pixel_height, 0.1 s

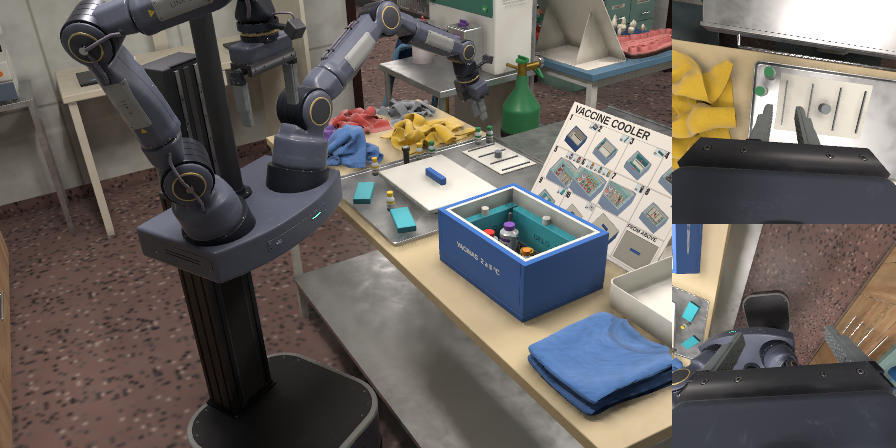R -152 379 1135, 0 100 0, -59 0 -81, 110. L 373 757 2018, 28 95 14, 45 0 -89, 29. Base. Camera 883, -5 48 88, 100 10 0

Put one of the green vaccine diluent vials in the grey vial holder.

R270107504 L477113109501500497500
